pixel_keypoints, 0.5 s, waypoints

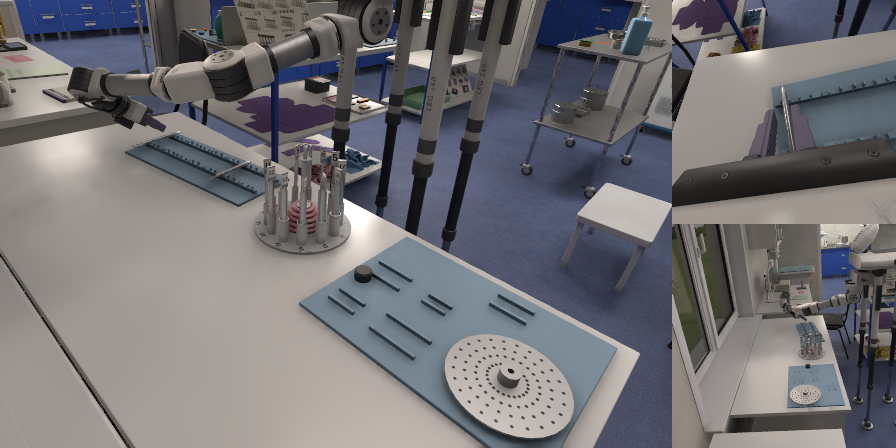R -494 -272 1248, 39 23 89, 82 36 -45, 20. Base. Camera 529, 7 -84 -53

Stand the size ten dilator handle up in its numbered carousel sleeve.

R289339514318365512327371512 B500500500
